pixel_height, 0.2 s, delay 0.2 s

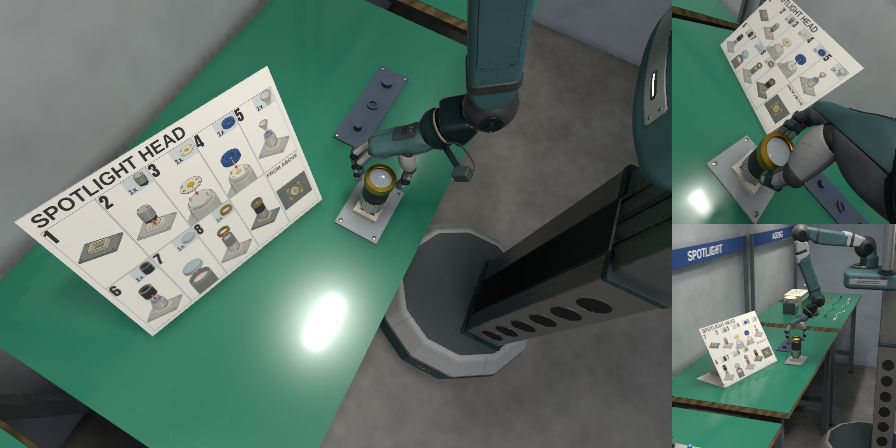R 132 625 368, -4 99 -11, -97 -1 25, 63, tips 15 7 124, 24 85 126, 6 85 125. Camera 757, 7 92 40, 100 -8 0

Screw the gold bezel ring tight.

R380178131562420507499t500501500i500500500m500500500
